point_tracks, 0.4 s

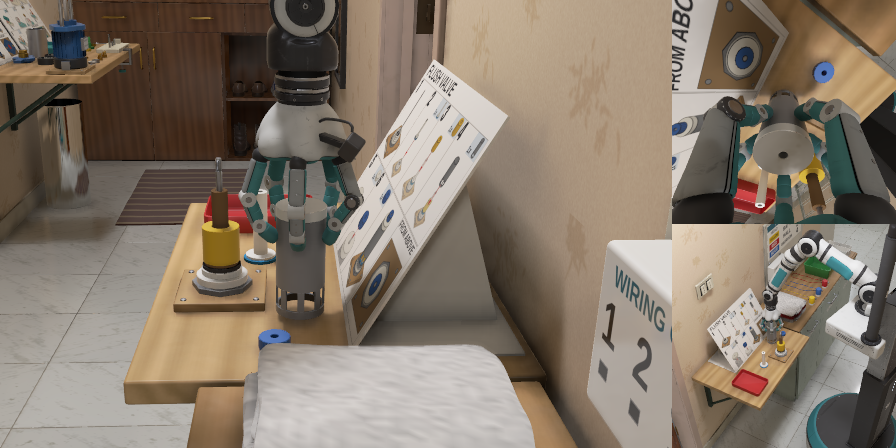R -41 6 913, -2 94 33, -94 -14 32, 51, tips 0 -34 146, 32 -10 146, 19 27 146, -20 27 146, -33 -10 146. Camera 1157, 2 -94 -33
0: (300.7, 125.6, 0.873)
1: (328.4, 232.2, 0.901)
2: (271.5, 223.7, 0.924)
3: (0.000, -0.034, 0.146)
4: (0.032, -0.010, 0.146)
5: (0.019, 0.027, 0.146)
6: (-0.020, 0.027, 0.146)
7: (-0.033, -0.010, 0.146)

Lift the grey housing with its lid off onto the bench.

0: (300.4, 133.8, 0.876)
1: (322.6, 238.6, 0.907)
2: (277.5, 232.0, 0.925)
3: (0.000, -0.020, 0.140)
4: (0.012, -0.003, 0.137)
5: (0.007, 0.010, 0.137)
6: (-0.007, 0.009, 0.136)
7: (-0.013, -0.004, 0.137)
